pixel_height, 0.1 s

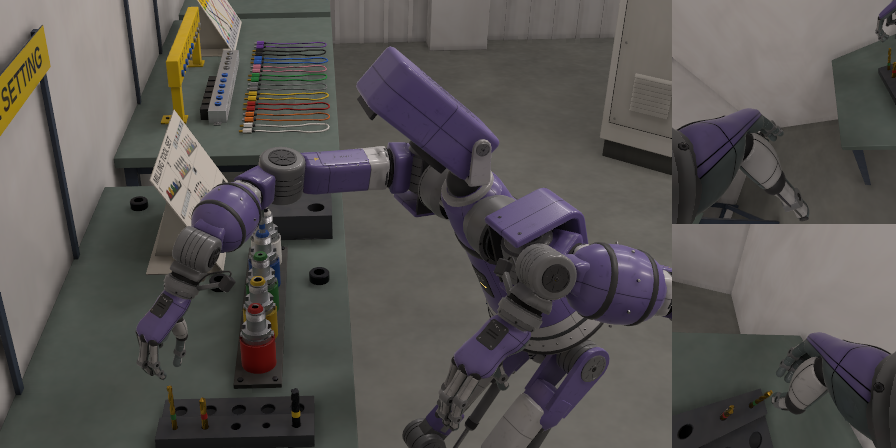R -321 1037 1275, 1 100 0, -69 1 -73, 23, tips 15 28 124, 24 66 125, 7 66 125, -10 40 66. L 193 895 1017, 0 100 0, 83 0 55, 96, tips 15 12 123, 21 -106 124, 4 -106 125, -13 -107 122. Base. Camera 1217, -1 50 86, 100 1 0

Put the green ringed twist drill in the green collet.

R167372164500500501500t500500500i500500500r500500500 L473397322500500500500 B500500500
